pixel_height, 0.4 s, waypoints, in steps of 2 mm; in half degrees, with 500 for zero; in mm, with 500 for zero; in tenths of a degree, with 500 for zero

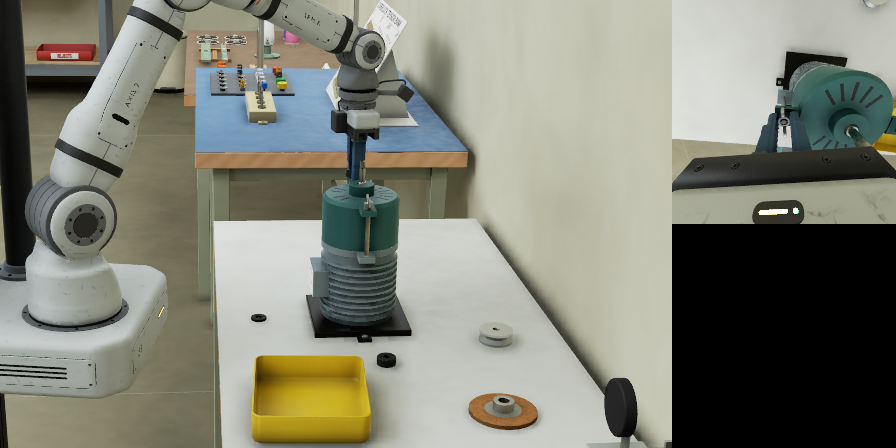R 51 562 1941, 0 100 0, 29 0 -96, 15. Base. Camera 1531, 1 32 95, 100 -3 0

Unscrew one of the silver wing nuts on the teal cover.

R355171485500394500493 B500500500
